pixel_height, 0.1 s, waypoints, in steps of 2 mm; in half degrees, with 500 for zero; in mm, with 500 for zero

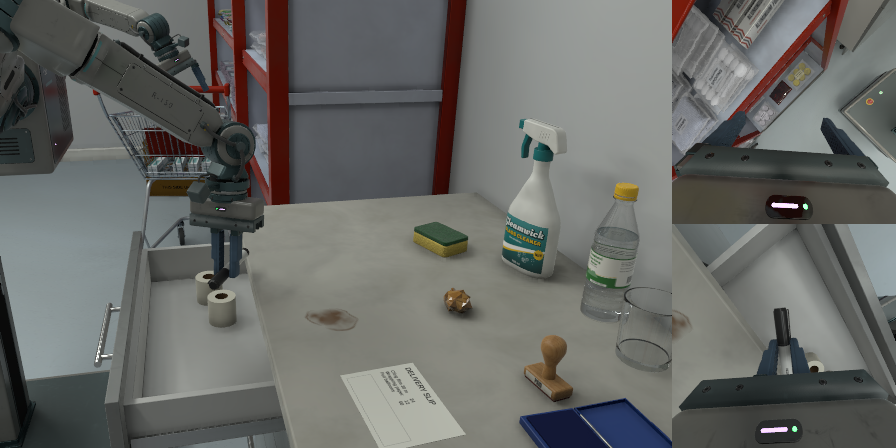R -172 446 903, -3 99 -13, -97 0 25, 17. L -422 322 1796, 43 90 5, -55 30 -78, 110. Camera 1385, 1 37 93, 100 -2 0

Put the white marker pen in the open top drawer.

R207303437500492500492 L190095531
